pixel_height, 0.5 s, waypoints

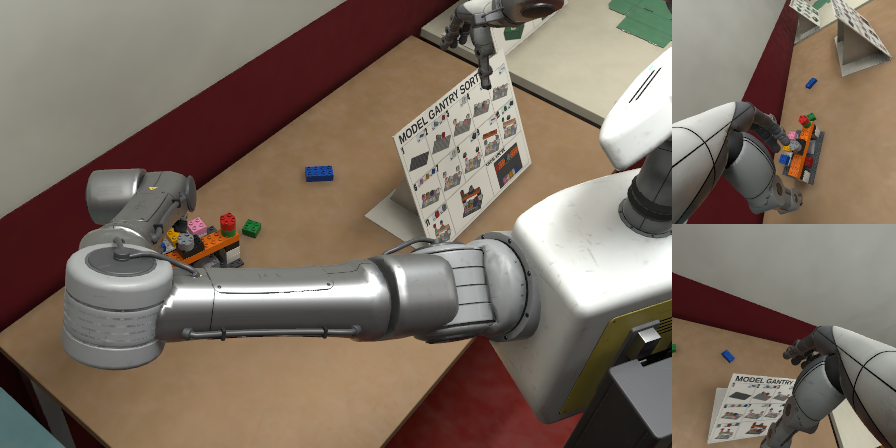R 278 805 1129, 0 100 0, -37 0 93, 104, tips 9 -10 133, 25 112 135, 7 113 135, -11 113 131. L -213 1007 873, -1 100 1, -18 1 -98, 59, tips 12 -13 134, 26 -88 135, 7 -88 135, -11 -44 71. Base. Camera 1306, 5 74 67, 100 -7 0

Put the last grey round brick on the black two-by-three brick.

R464061500500500500500 L166237304499500499499t500500500i500500500m500500500r500500500 B500500500
